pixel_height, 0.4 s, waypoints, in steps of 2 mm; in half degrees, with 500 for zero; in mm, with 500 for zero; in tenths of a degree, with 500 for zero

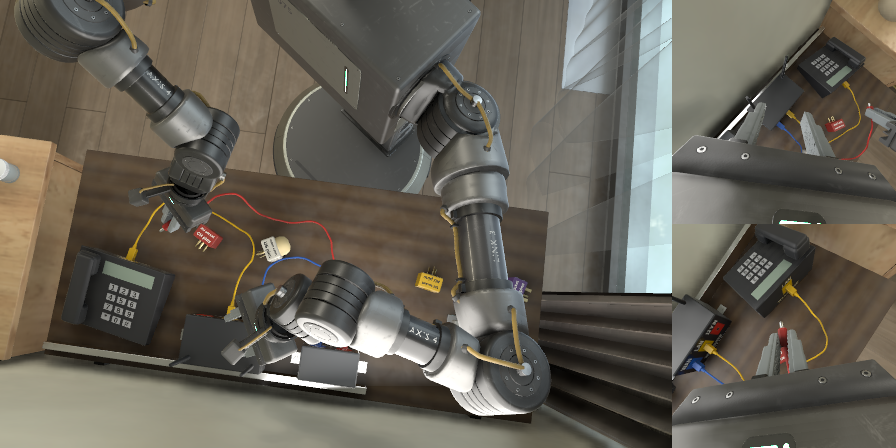R -319 965 133, -46 82 -33, -60 -1 80, 12. L -161 849 -70, -57 79 -22, -36 0 93, 50. Base. Camera 1919, 0 99 13, 100 0 0

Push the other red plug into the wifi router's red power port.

R193268459499448499488 L238333535 B500500500
